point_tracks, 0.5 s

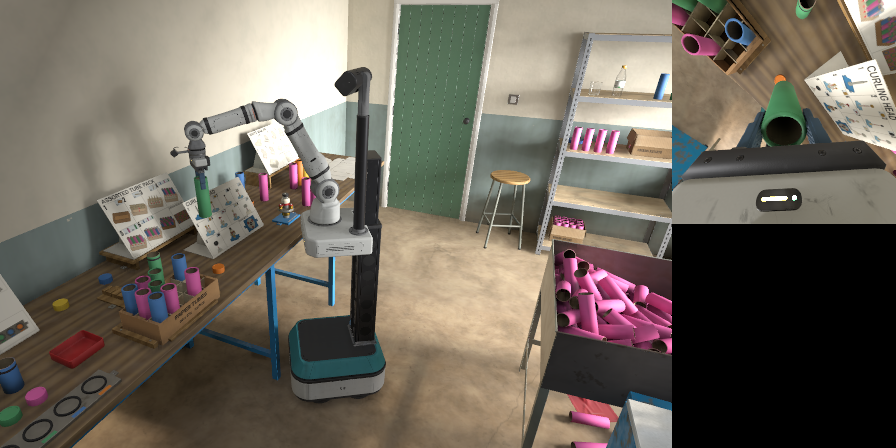R -564 -167 1794, -1 90 44, -50 -39 78, 53. Base. Camera 1057, 1 -90 -43
0: (196.4, 155.4, 1.741)
1: (202.5, 185.9, 1.766)
2: (198.1, 180.4, 1.823)
base: (0.000, 0.000, 0.000)

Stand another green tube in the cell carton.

0: (176.3, 174.6, 1.619)
1: (181.9, 207.2, 1.642)
2: (179.9, 200.5, 1.700)
